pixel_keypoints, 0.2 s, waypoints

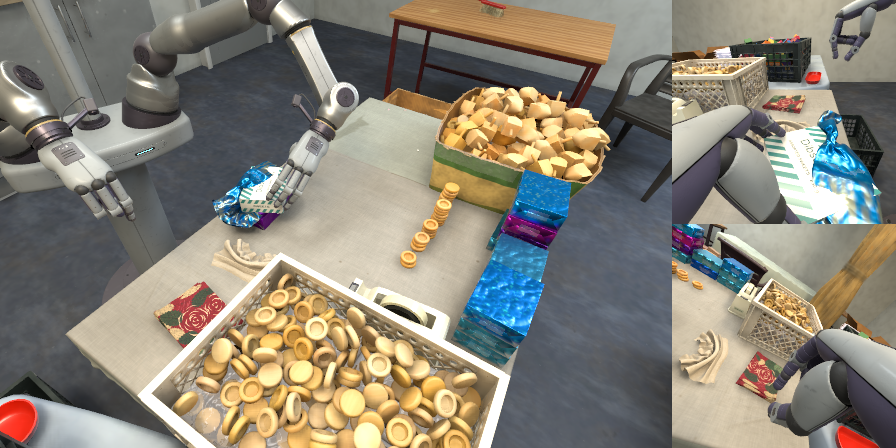R -397 -20 680, 14 75 65, 74 36 -57, 1, tips 17 35 137, 24 67 138, 5 37 98, -11 31 88. L -137 -99 904, -57 61 55, 9 -62 78, 106, tips 17 14 133, 29 -117 135, 5 -125 135, -18 -115 134. Camera 657, 4 -71 -70

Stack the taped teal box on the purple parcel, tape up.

R249399501284479503290486498t499500500i500500500m500500500r500500500 L468389505449423502438461508t496494501i506502501m496516503r500500500
